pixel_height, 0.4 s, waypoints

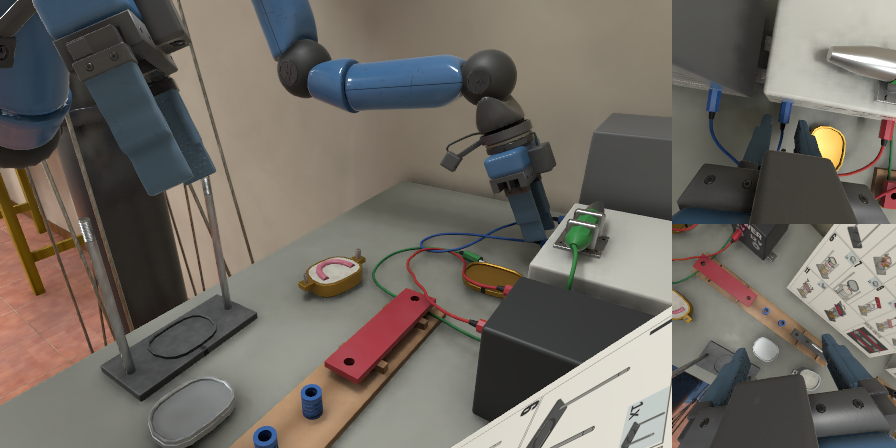R -118 95 312, 37 91 -21, 14 -27 -95, 94. L 280 287 577, 34 90 -27, -62 0 -78, 32. Base. Camera 354, -2 42 91, 100 4 0

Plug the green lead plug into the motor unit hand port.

R179166259 L484199097500517500500 B500500500
